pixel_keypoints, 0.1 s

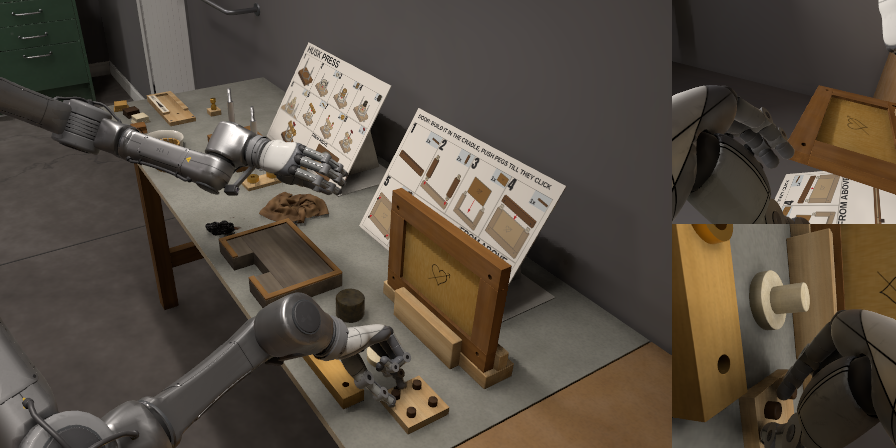R 93 264 1010, 56 82 14, 49 -46 74, 12, tips 15 30 134, 16 71 135, 7 47 80, -11 44 71. L -10 -68 1211, 87 44 22, -30 10 95, 54, tips 13 -16 134, 25 -86 135, 6 -86 135, -11 -87 131. Base. Camera 791, 0 -85 -53

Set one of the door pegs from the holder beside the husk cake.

R516656499552757498562734502t500500500i499501500m500500500r500500499 L438402500487450502499441498t500500500i500500500m500500500r500500500 B500500500
